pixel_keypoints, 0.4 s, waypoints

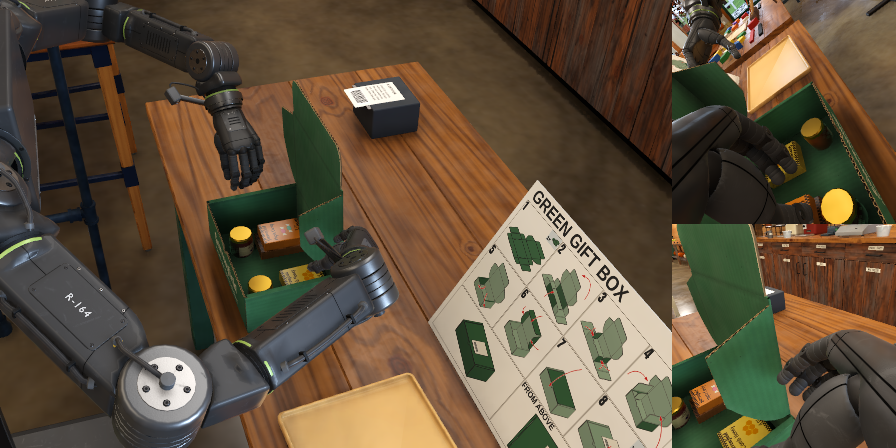R -12 44 1180, -57 20 80, 61 -54 57, 52, tips 13 7 104, 18 72 105, 3 71 105, -10 72 102, -23 74 92. L -178 -77 1372, -4 84 53, -50 -48 72, 24, tips 12 -21 104, 18 -58 105, 4 -58 105, -11 -58 103, -23 -60 92. Base. Camera 1759, 3 -76 -64

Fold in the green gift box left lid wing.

R479483511441583493451535500t500503500i500498500m500498500r500498500l500498500 L413259577392355544416364546t500506500i500494500m500494500r500494500l500494500 B500500500
